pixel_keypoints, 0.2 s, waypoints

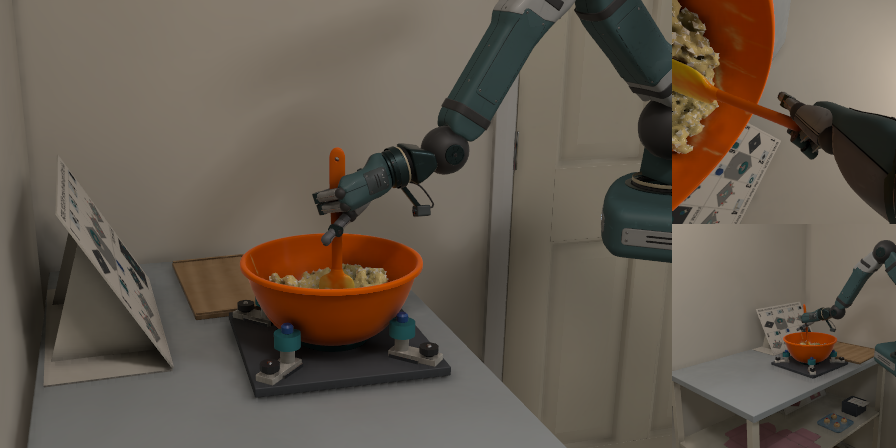R -47 -27 1372, -89 22 40, -34 25 -90, 0, tips 64 96 80, 23 46 56, 5 45 54. Base. Camera 606, 0 -96 -28

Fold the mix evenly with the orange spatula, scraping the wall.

R524446477454473476449478476t499500499i500503499m500502499
